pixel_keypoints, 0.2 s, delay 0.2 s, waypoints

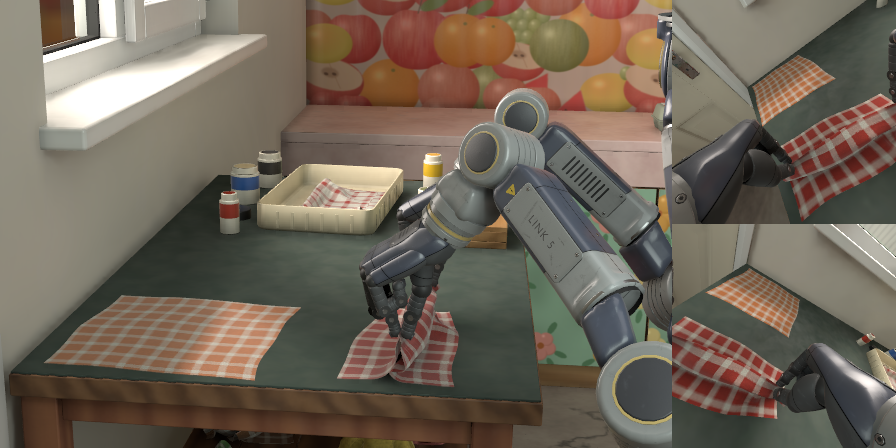R 115 66 1440, -2 99 14, -96 -6 27, 0, tips 15 38 125, 18 52 126, 6 45 63, -10 43 56, -22 41 51. L 71 115 1257, 5 92 38, 98 3 -21, 0, tips 15 -39 126, 16 -52 126, 6 -45 62, -10 -43 56, -22 -42 51. Base. Camera 1278, 0 -97 -26

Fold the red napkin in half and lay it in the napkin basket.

R586457504592595504574594505t501515495i501486494m500500500r500499500l500500500 L559528504570675504552673504t501485495i502513495m500501501r500500500l500500500 B500500500
